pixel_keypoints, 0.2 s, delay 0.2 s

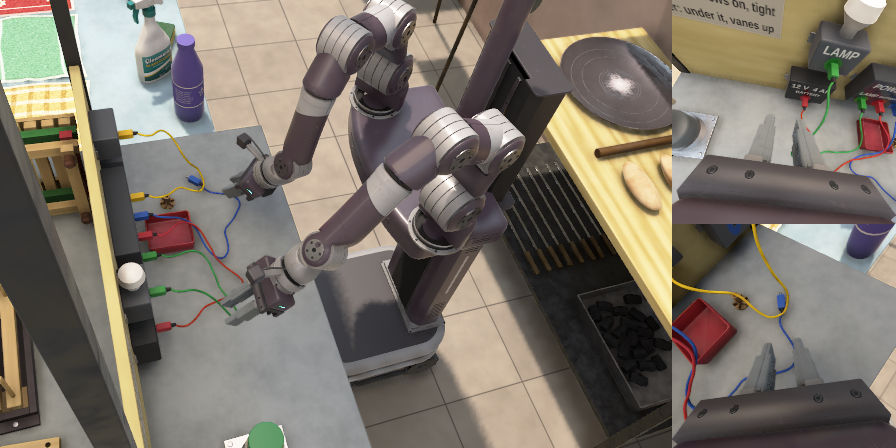R -239 -87 1551, -67 18 72, 41 -72 56, 27. L -191 160 1229, -77 51 39, -30 -82 49, 27. Base. Camera 1324, 14 -55 -82

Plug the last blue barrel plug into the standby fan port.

R425425506391452507402432507 L444581500393611500399645500 B500500500
